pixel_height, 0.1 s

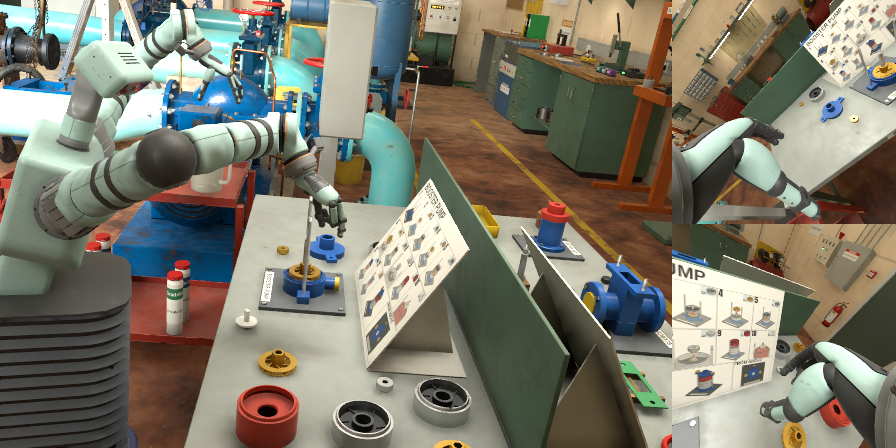R 36 453 1167, 21 96 19, 64 1 -77, 27, tips 12 12 105, 13 67 105, 5 36 62. L -273 333 1707, 0 100 0, -99 0 -13, 81, tips 13 10 103, 18 -89 104, 3 -90 105. Base. Camera 690, 4 36 93, 99 -10 0

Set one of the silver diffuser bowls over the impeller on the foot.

R335246217499511500501t500500500i500500500m500500500 L218098357500500500500
